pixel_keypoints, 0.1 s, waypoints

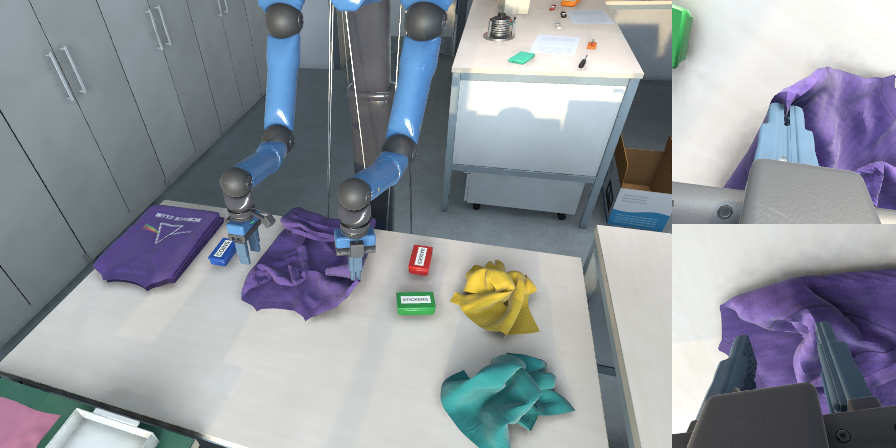R -238 82 1221, 5 83 55, 32 -54 78, 49. L 49 125 1115, 3 87 50, -99 8 -7, 2. Base. Camera 1713, -8 -77 -63

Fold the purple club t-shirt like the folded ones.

R414492499414557498425536498 L525514495522575496527575493 B500500500
